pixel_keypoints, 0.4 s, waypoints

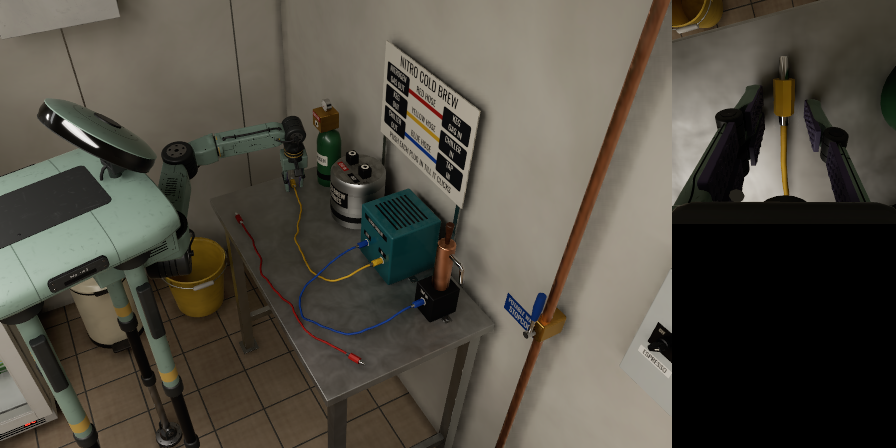R -145 -141 2112, -5 62 78, 97 -16 19, 36. Base. Camera 1328, 0 -74 -67

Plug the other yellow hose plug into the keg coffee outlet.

R457401500453438501461437499 B500501500
